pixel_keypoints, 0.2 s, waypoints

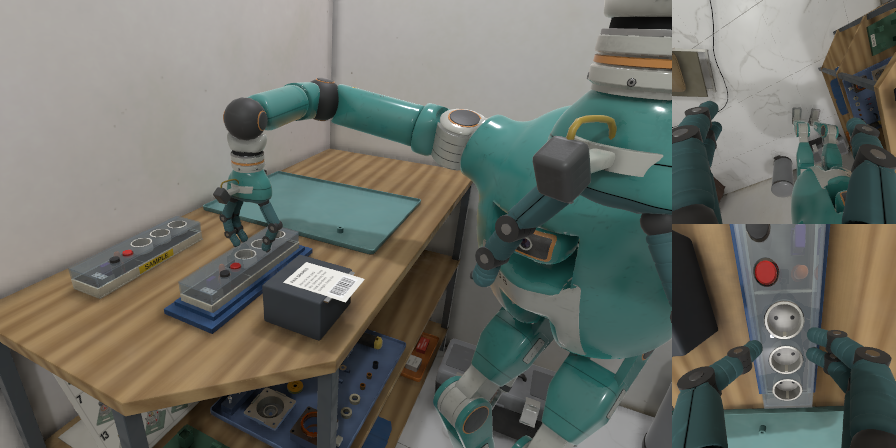R -162 32 831, -3 91 42, -89 -21 41, 45, tips 0 -31 145, 12 31 147, -12 31 147. L 159 64 284, -3 91 42, -53 -37 76, 126, tips 0 75 145, 12 -74 147, -12 -74 147. Base. Camera 462, 3 -91 -42

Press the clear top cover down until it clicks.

R413439502429531504404520501t500499501i500499500m500500500 B500500500
